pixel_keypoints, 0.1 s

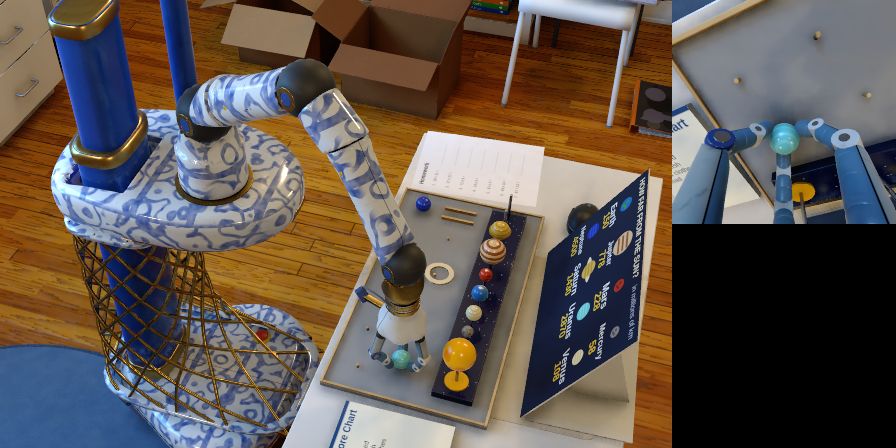R 119 245 1681, 3 72 70, 94 -26 23, 28, tips 0 -22 147, 19 11 146, -20 11 147. Camera 1378, -3 -72 -69

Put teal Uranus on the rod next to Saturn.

R566620492556689493573680491t500512495i486492493m512493494
